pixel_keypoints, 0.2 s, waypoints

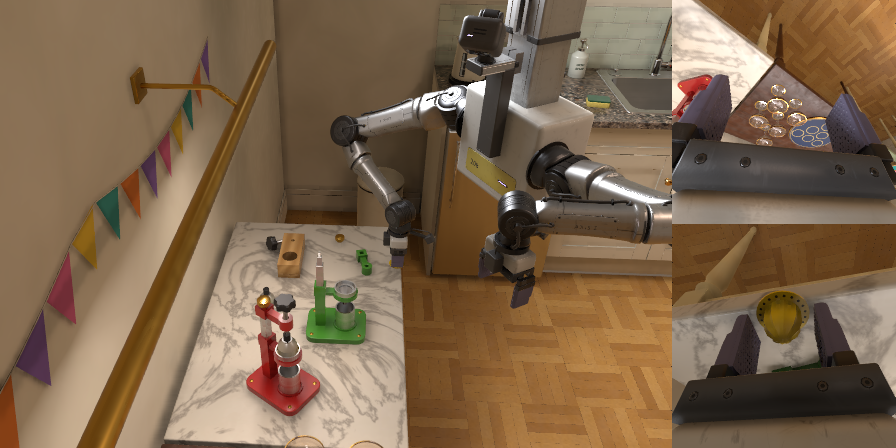R 200 110 2022, 0 82 58, -6 57 -82, 54. L 342 125 1266, 0 82 57, 44 51 -74, 94. Base. Camera 2057, 0 -82 -57

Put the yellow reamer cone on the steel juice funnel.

R562504500559544492560554508 L674519500 B500500500
